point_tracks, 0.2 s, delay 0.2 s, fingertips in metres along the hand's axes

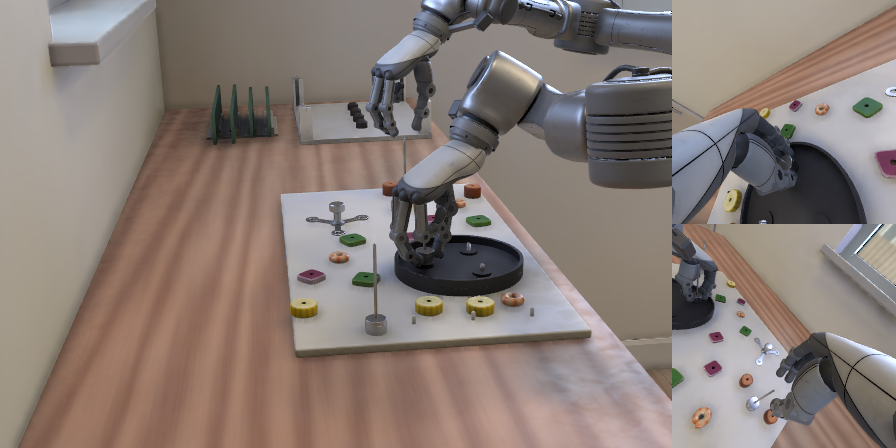R 110 -160 1486, 4 94 33, -89 18 -42, 32, tips 15 27 134, 26 75 135, 7 75 135, -11 44 72. L 117 34 1214, 4 94 33, 87 -19 45, 20, tips 15 -32 135, 26 -67 136, 7 -68 136, -11 -44 71. Base. Camera 473, -3 -95 -32
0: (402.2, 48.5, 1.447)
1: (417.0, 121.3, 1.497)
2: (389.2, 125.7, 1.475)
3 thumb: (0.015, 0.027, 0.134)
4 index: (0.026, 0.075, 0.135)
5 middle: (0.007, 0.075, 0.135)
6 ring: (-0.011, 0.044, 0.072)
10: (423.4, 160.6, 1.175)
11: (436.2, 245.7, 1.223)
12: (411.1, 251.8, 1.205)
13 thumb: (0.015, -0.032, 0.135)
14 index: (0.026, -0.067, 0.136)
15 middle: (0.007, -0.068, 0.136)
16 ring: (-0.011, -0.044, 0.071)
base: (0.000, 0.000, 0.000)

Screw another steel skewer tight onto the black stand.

0: (402.5, 48.2, 1.447)
1: (417.1, 121.1, 1.497)
2: (389.4, 125.5, 1.475)
3 thumb: (0.014, 0.026, 0.134)
10: (423.4, 160.6, 1.175)
11: (431.2, 247.5, 1.218)
12: (416.7, 250.5, 1.210)
13 thumb: (0.018, -0.055, 0.127)
14 index: (0.024, -0.055, 0.132)
15 middle: (0.006, -0.056, 0.130)
16 ring: (-0.011, -0.044, 0.068)
